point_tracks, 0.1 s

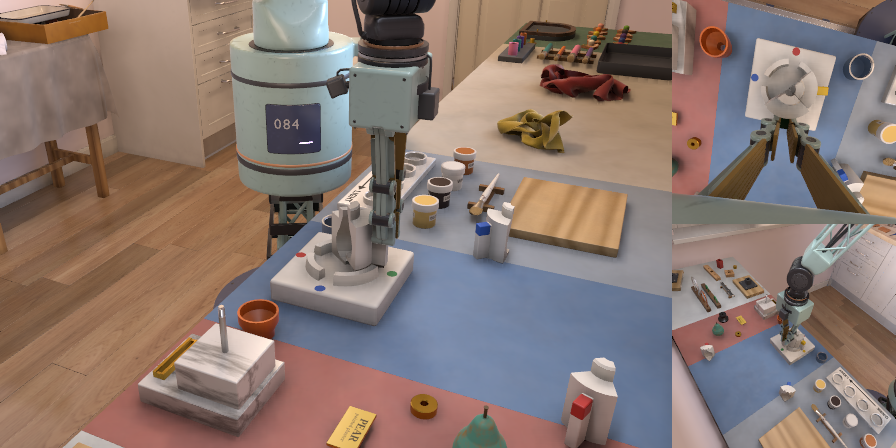R 73 3 955, 0 89 46, 34 -43 84, 13. Base. Camera 558, 0 -89 -46
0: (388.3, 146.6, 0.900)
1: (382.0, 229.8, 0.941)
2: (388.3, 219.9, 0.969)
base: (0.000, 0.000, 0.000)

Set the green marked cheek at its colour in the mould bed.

0: (387.9, 152.6, 0.905)
1: (382.6, 233.4, 0.951)
2: (386.7, 226.9, 0.969)
